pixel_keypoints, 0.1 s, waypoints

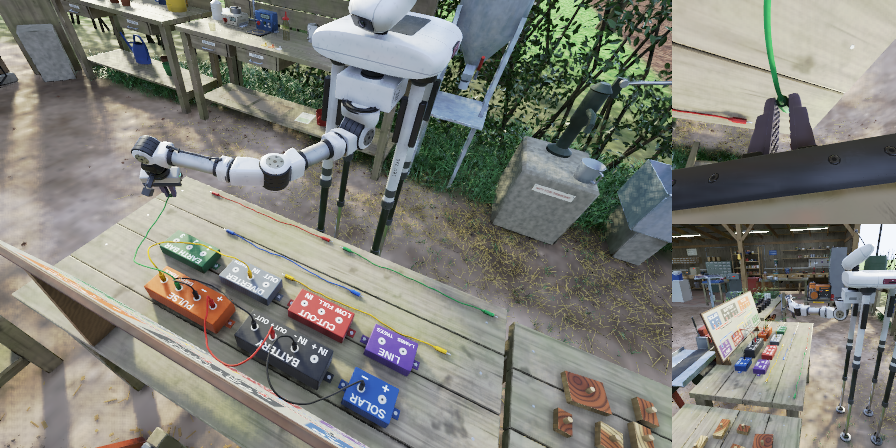R -580 -108 1067, -18 46 87, -98 3 -22, 12. Base. Camera 854, 9 -70 -71

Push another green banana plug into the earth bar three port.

R342408505353452483347451488 B500500500
